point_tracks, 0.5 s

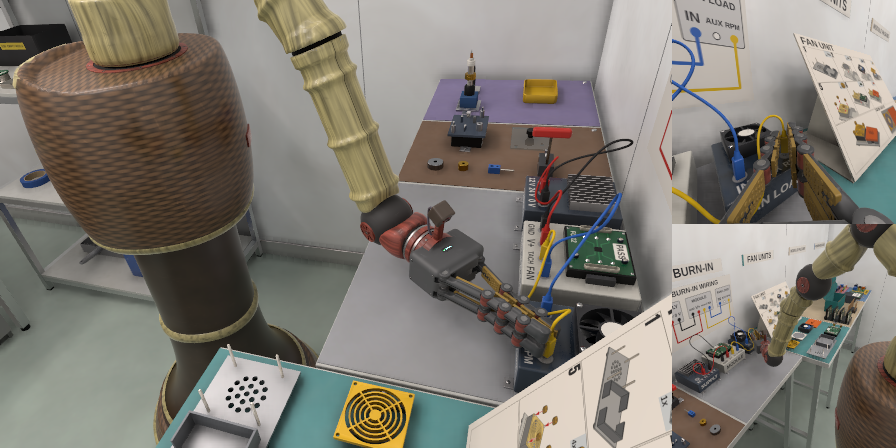R 240 126 568, 58 48 -66, -81 39 -43, 11. Base. Camera 541, -10 -81 -58
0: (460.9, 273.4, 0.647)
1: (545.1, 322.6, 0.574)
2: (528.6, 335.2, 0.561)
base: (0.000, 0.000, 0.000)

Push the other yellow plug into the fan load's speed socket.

0: (458.5, 279.4, 0.655)
1: (538.6, 331.1, 0.581)
2: (528.1, 339.4, 0.573)
